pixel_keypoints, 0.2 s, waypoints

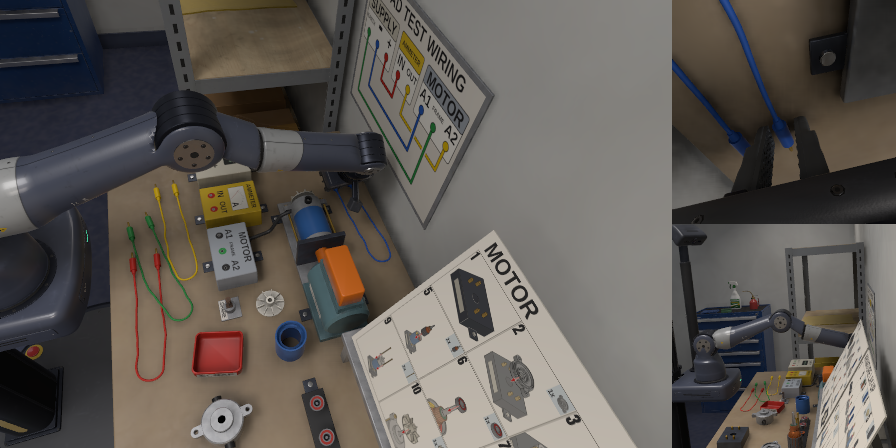R -4 -96 1002, -29 19 94, -90 27 -33, 22. Base. Camera 765, 12 -58 -80

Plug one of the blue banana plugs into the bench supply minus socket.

R513418501501439497494442504 B500500500
